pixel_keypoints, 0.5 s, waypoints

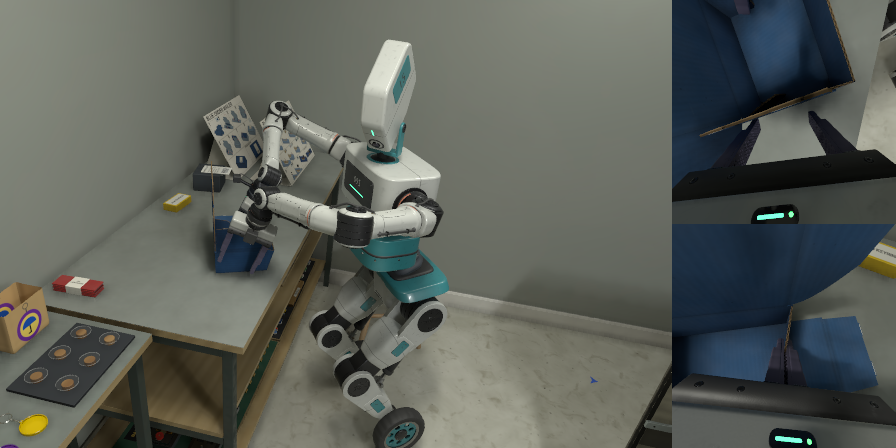R -364 30 1693, -59 71 39, 5 -45 89, 2. L -295 116 1477, -43 72 54, 90 37 22, 90. Base. Camera 1663, 9 -88 -46

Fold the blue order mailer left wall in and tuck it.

R413482504396522506396519501 L410505512419559508382539515 B500500501
